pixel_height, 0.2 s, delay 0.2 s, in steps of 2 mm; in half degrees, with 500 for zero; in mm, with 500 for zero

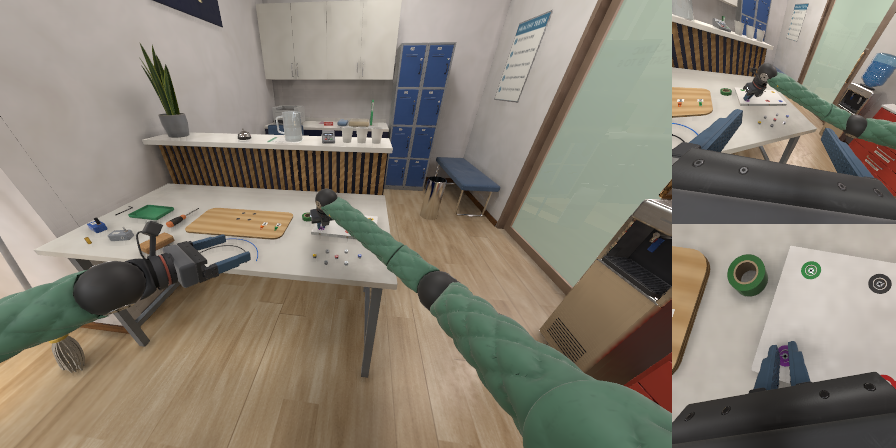R -67 562 888, -15 87 48, 95 0 31, 14. L -247 332 423, 65 16 74, 75 -7 -65, 110. Camera 1395, 0 53 85, 100 0 0

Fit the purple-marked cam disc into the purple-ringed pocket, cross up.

R320224416500500500518 L231247531500500500500
